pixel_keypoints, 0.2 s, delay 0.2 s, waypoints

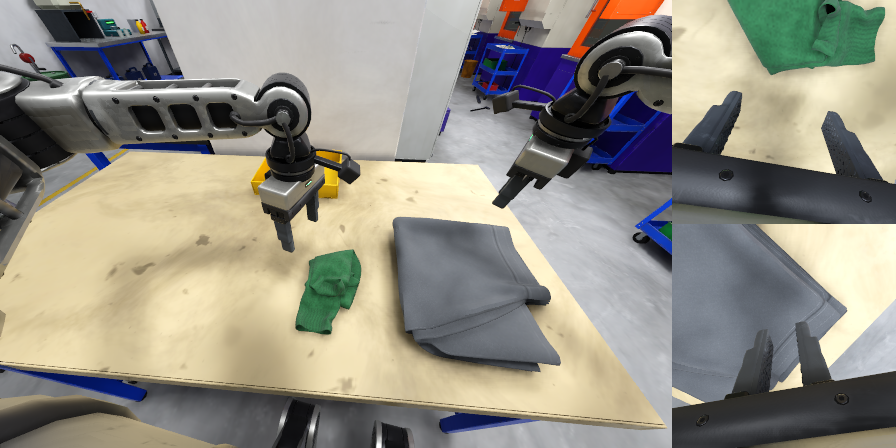R 304 -51 403, 2 57 82, 66 -62 42, 23. L -64 9 414, -1 73 69, -42 62 -66, 75. Base. Head 11 45. Camera 428, 0 -71 -70

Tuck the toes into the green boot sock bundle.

R719367500 L468429508462538517485489504 B500500500 E503500
